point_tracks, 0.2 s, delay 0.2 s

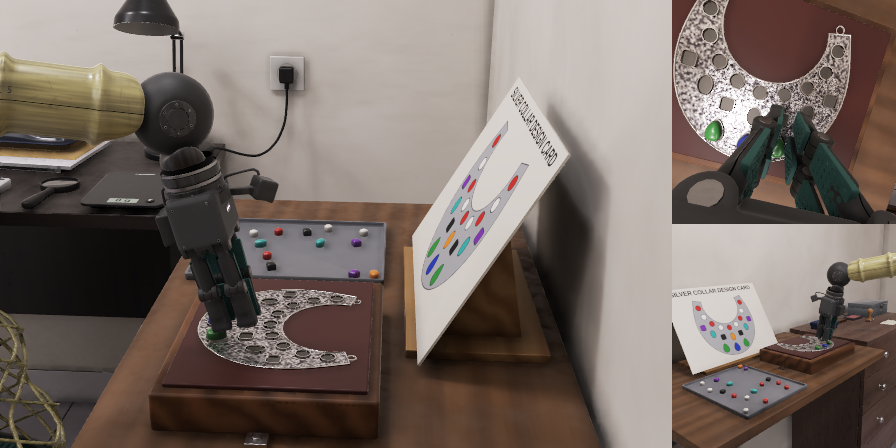R -116 96 1023, 24 92 32, -6 34 -94, 14. Base. Camera 1380, 1 -94 -35
0: (201.7, 210.0, 0.985)
1: (235.1, 301.4, 1.039)
2: (230.1, 314.3, 1.008)
base: (0.000, 0.000, 0.000)

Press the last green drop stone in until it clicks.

0: (201.5, 211.1, 0.985)
1: (234.1, 305.0, 1.033)
2: (231.1, 312.7, 1.014)
